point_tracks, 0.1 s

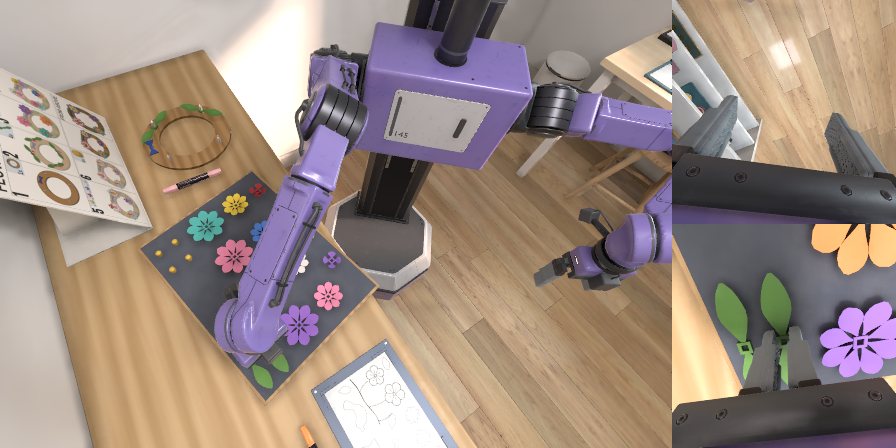R -142 248 674, -6 48 88, 70 -61 38, 14. L 487 121 708, -5 48 88, 100 8 2, 94. Base. Camera 739, 6 -48 -88
0: (256.1, 334.3, 0.568)
1: (258.5, 351.4, 0.667)
2: (271.3, 339.0, 0.680)
10: (606.6, 258.4, 0.602)
11: (589.4, 282.0, 0.709)
12: (536.8, 277.8, 0.707)
base: (0.000, 0.000, 0.000)

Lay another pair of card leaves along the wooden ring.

0: (254.4, 330.4, 0.559)
1: (257.5, 347.8, 0.658)
2: (269.8, 336.3, 0.670)
10: (606.7, 258.5, 0.602)
11: (589.5, 282.1, 0.708)
12: (536.8, 277.8, 0.706)
